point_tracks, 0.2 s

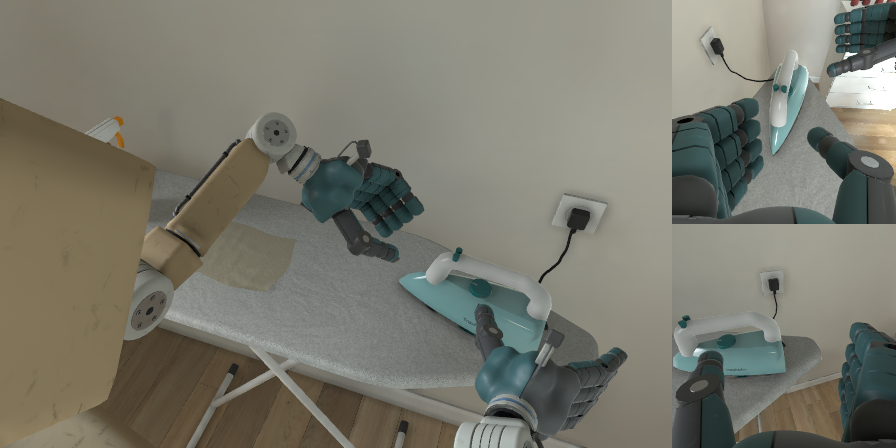R 310 189 801, 51 -26 82, 82 45 -36, 156, tips 0 -96 181, 43 93 184, 14 93 184, -14 93 184, -43 93 184. L 98 14 932, 78 58 25, -27 66 -70, 61, tips 0 45 180, 43 -42 183, 14 -42 183, -14 -42 183, -43 -42 183. Camera 1702, 2 -72 -69
0: (522.3, 388.6, 0.703)
1: (485.9, 317.7, 0.833)
2: (597.5, 379.7, 0.769)
3: (0.000, -0.096, 0.181)
4: (0.043, 0.093, 0.184)
5: (0.014, 0.093, 0.184)
6: (-0.014, 0.093, 0.184)
7: (-0.043, 0.093, 0.184)
10: (337.8, 190.6, 0.902)
11: (385.9, 246.8, 0.904)
12: (394.7, 216.0, 0.960)
13: (0.000, 0.045, 0.180)
14: (0.043, -0.042, 0.183)
15: (0.014, -0.042, 0.183)
16: (-0.014, -0.042, 0.183)
17: (-0.043, -0.042, 0.183)

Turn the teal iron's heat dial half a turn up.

0: (522.4, 389.0, 0.703)
1: (486.2, 317.8, 0.833)
2: (597.6, 379.8, 0.769)
10: (337.6, 191.0, 0.902)
11: (385.6, 247.3, 0.904)
12: (394.6, 216.2, 0.961)
13: (0.000, 0.046, 0.180)
14: (0.043, -0.041, 0.183)
15: (0.014, -0.041, 0.183)
16: (-0.014, -0.041, 0.183)
17: (-0.043, -0.041, 0.183)
